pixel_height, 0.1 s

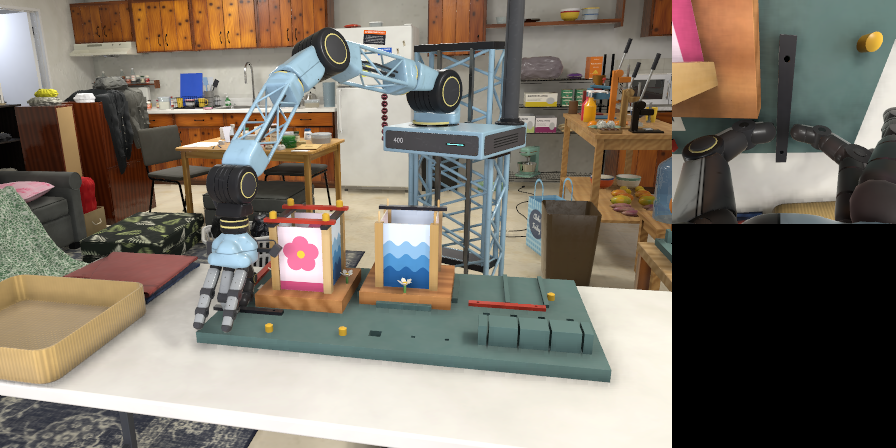R -230 513 1139, -2 100 -7, -24 -7 -97, 18, tips 0 -23 158, 30 124 157, 0 19 160, -30 125 157. Base. Camera 542, -1 27 96, 100 3 0

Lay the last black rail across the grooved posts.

R237308029500500500493t500503500i500500500m500495500r500500500 B500500500
